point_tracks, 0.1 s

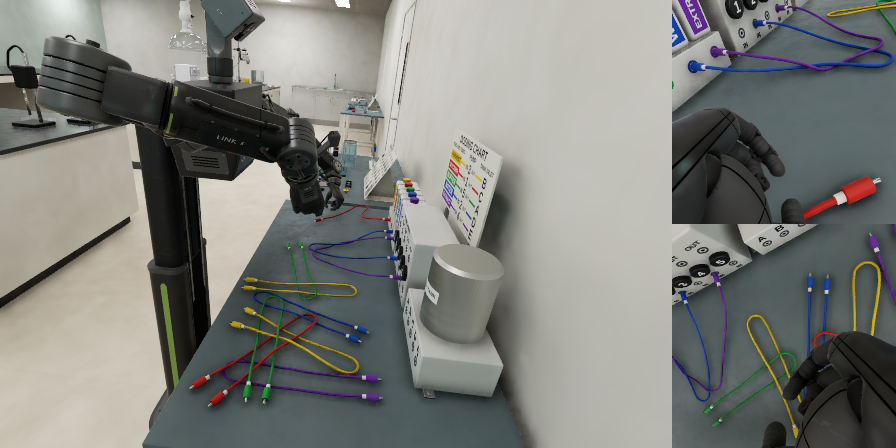R -60 -64 771, -21 -11 97, 33 93 18, 11, tips 14 23 91, 15 56 92, 5 37 62, -8 34 55, -18 33 50. L -33 -63 1550, -42 90 8, -66 -36 66, 11, tips 14 -23 90, 14 -56 92, 5 -37 62, -8 -34 55, -18 -33 50. Base. Camera 628, 9 -91 -41
0: (316.6, 196.0, 0.655)
1: (305.3, 187.4, 0.768)
2: (310.2, 200.6, 0.774)
3: (0.014, 0.023, 0.091)
4: (0.015, 0.056, 0.092)
5: (0.005, 0.037, 0.062)
6: (-0.008, 0.034, 0.055)
7: (-0.018, 0.033, 0.050)
10: (339.0, 184.0, 1.541)
11: (325.4, 207.6, 1.561)
12: (329.9, 210.0, 1.540)
13: (0.014, -0.023, 0.090)
14: (0.014, -0.056, 0.092)
15: (0.005, -0.037, 0.062)
16: (-0.008, -0.034, 0.055)
17: (-0.018, -0.033, 0.050)
base: (0.000, 0.000, 0.000)

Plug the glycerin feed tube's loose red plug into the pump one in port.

0: (316.5, 196.1, 0.654)
1: (305.2, 187.4, 0.768)
2: (310.1, 200.6, 0.774)
3: (0.015, 0.023, 0.090)
4: (0.015, 0.055, 0.092)
6: (-0.009, 0.034, 0.055)
7: (-0.018, 0.033, 0.051)
10: (338.1, 185.8, 1.542)
11: (324.4, 209.4, 1.562)
12: (328.9, 211.8, 1.541)
13: (0.014, -0.022, 0.091)
17: (-0.017, -0.033, 0.050)
